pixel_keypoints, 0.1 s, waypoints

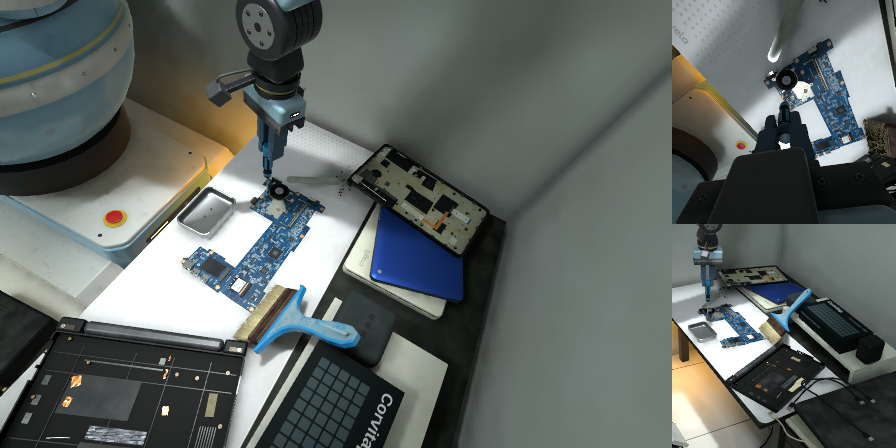R -114 -134 617, -20 56 81, 66 68 -31, 17. Camera 595, 17 -54 -82

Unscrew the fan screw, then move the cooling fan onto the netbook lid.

R435297505427383495438387515
